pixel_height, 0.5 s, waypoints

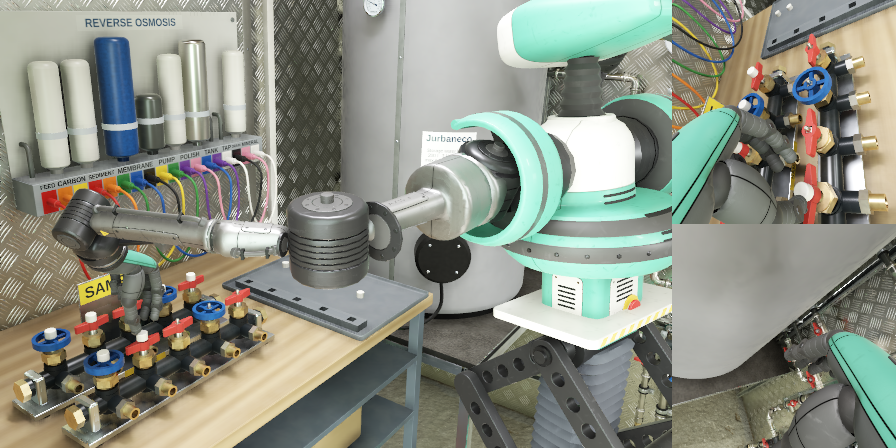R 553 196 1394, 0 100 -1, -13 1 99, 96, tips 15 -12 123, 21 106 124, 4 106 125, -13 107 122, -28 104 102. L -294 454 868, 0 100 0, -16 0 -99, 30, tips 15 -24 124, 24 -69 125, 6 -69 125, -10 -41 64, -21 -39 58. Base. Camera 597, 0 32 95, 100 -1 0

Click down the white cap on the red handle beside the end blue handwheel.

R584106400500500500500 L146316138500500500501t500501500i500500500m501500500r500500501l500500502 B500501500
